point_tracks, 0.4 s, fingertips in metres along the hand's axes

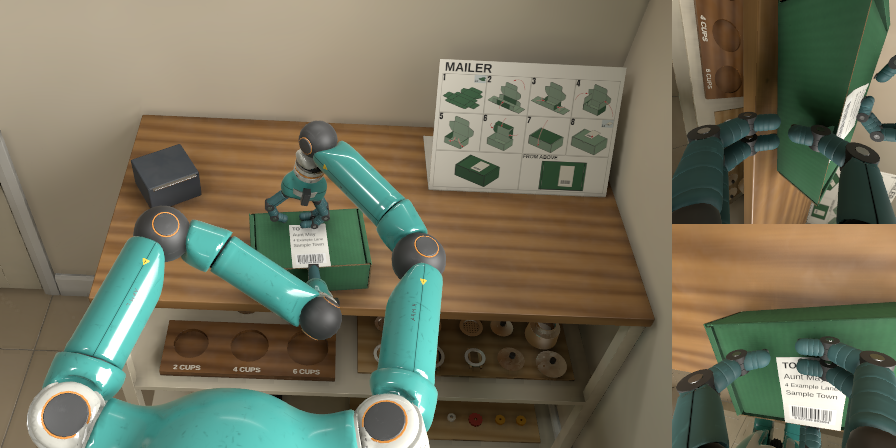R -89 -3 1555, -24 66 71, 97 11 22, 24, tips 0 -22 129, 12 19 129, -12 20 128. L -46 136 1495, -9 -10 99, -2 -99 -11, 7, tips 0 13 130, 12 -11 131, -12 -12 131. Base. Camera 1234, 4 -67 -74
0: (304.2, 181.7, 1.469)
1: (281.8, 220.6, 1.550)
2: (302.6, 222.9, 1.560)
3 thumb: (0.000, -0.022, 0.129)
4 index: (0.012, 0.019, 0.129)
5 middle: (-0.012, 0.020, 0.128)
10: (315.6, 303.1, 1.376)
11: (311.7, 283.8, 1.494)
12: (312.0, 297.2, 1.497)
13 thumb: (0.000, 0.013, 0.130)
14 index: (0.012, -0.011, 0.131)
15 middle: (-0.012, -0.012, 0.131)
base: (0.000, 0.000, 0.000)

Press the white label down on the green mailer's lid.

0: (304.7, 177.6, 1.462)
1: (280.8, 216.9, 1.542)
2: (303.7, 219.5, 1.553)
3 thumb: (0.000, -0.023, 0.129)
4 index: (0.012, 0.025, 0.133)
5 middle: (-0.012, 0.024, 0.133)
10: (311.7, 305.4, 1.364)
11: (308.1, 285.4, 1.482)
12: (308.4, 299.7, 1.485)
13 thumb: (0.000, 0.014, 0.130)
14 index: (0.012, -0.012, 0.131)
15 middle: (-0.012, -0.013, 0.131)
